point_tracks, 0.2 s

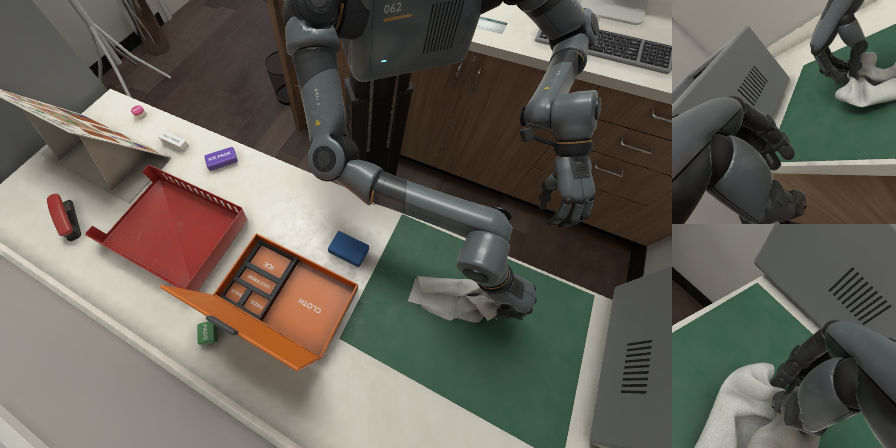R 369 166 719, 5 45 89, 93 31 -21, 0, tips 17 45 121, 25 60 125, 6 59 124, -13 54 121. L 493 -28 738, 6 60 80, -11 -79 60, 32, tips 17 -23 123, 26 -71 125, 6 -71 124, -15 -71 121. Base. Camera 800, -5 -45 -89
0: (524.6, 281.6, 0.612)
1: (494.5, 295.3, 0.721)
2: (503.7, 298.5, 0.717)
3: (0.017, 0.045, 0.121)
4: (0.025, 0.060, 0.125)
5: (0.006, 0.059, 0.124)
6: (-0.013, 0.054, 0.121)
10: (576.7, 173.4, 0.642)
11: (543.0, 202.6, 0.754)
12: (554.4, 219.8, 0.723)
13: (0.017, -0.023, 0.123)
14: (0.026, -0.071, 0.125)
15: (0.006, -0.071, 0.124)
16: (-0.015, -0.071, 0.121)
base: (0.000, 0.000, 0.000)

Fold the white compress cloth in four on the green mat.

0: (538.3, 278.6, 0.582)
1: (504.8, 293.4, 0.691)
2: (514.4, 296.8, 0.687)
3: (0.022, 0.071, 0.106)
4: (0.023, 0.039, 0.115)
5: (0.006, 0.049, 0.119)
10: (576.8, 173.4, 0.642)
11: (542.9, 202.5, 0.754)
12: (554.5, 219.8, 0.723)
14: (0.026, -0.070, 0.124)
16: (-0.015, -0.070, 0.121)
